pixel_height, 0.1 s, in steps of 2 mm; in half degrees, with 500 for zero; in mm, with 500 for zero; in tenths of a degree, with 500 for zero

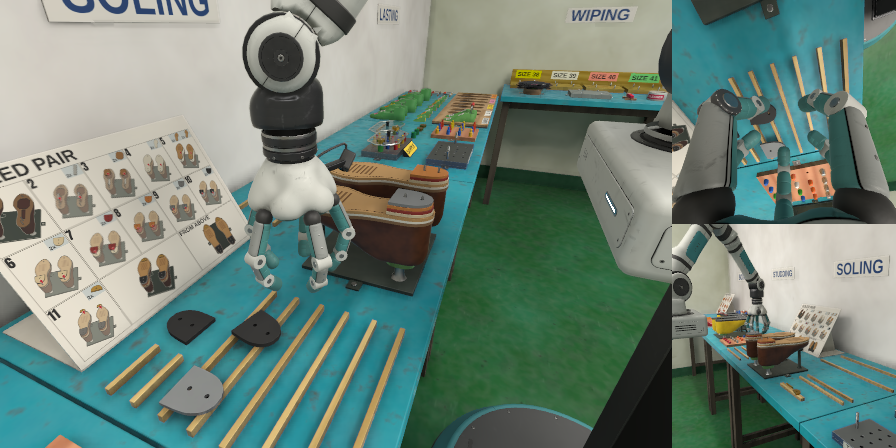R -51 274 395, 0 100 1, -9 1 -100, 65, tips 0 -40 147, 39 -13 147, 23 33 147, -24 33 147, -38 -12 147. Base. Camera 1209, 0 48 88, 100 1 0

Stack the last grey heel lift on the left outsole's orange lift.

R260297455499500501501t500500500i500500500m500500500r500500500l501500500 B500500500
